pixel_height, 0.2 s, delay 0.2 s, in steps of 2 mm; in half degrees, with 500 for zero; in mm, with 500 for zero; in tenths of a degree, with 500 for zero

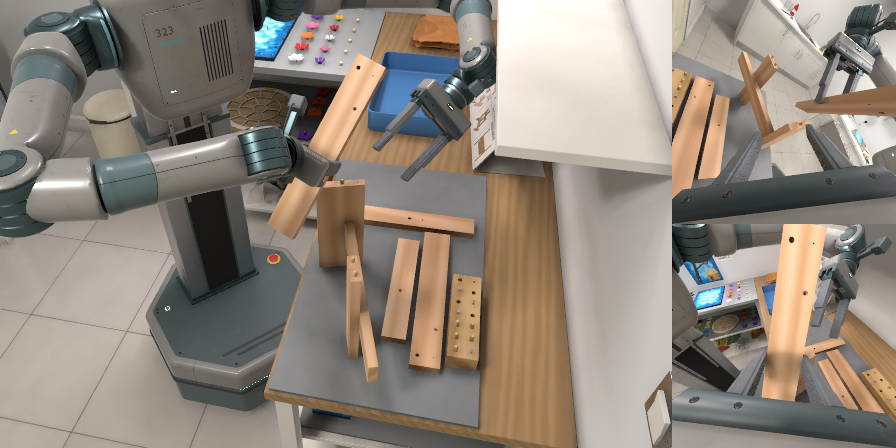R -38 684 860, 29 62 73, 83 22 -52, 60. L 110 735 916, -69 50 -53, -66 -73 17, 80. Base. Camera 1818, -1 71 71, 100 1 0

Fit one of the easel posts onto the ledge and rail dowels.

R322172563448463500490 L419208504526513473500 B500500500
